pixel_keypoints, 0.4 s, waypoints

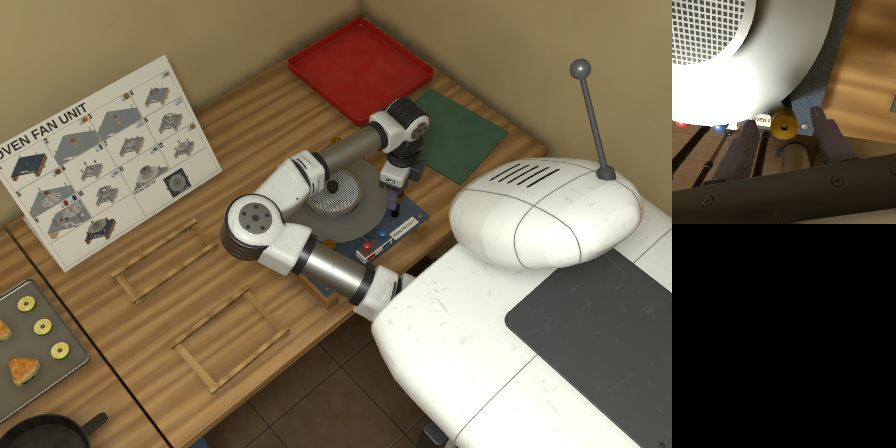R 128 -64 1459, 0 56 83, 43 -75 51, 53. Base. Camera 1311, 0 -56 -83

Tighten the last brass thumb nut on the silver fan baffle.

R565397500560459509560446492 B500500500
